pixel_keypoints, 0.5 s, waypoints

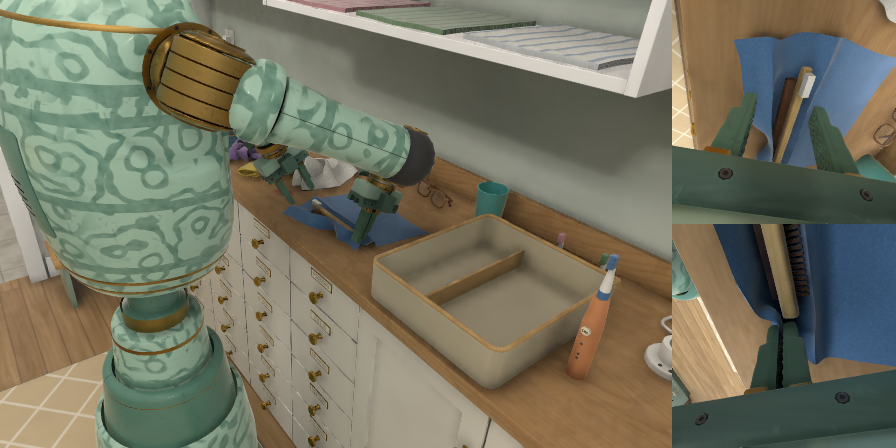R 49 28 1128, -37 90 24, 73 12 67, 2. L -85 -76 1209, 39 70 60, 75 -62 24, 48. Base. Camera 600, 3 -87 -49

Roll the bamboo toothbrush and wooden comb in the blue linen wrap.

R535440486518518501523517497 L450378532472438531446455518 B500500500
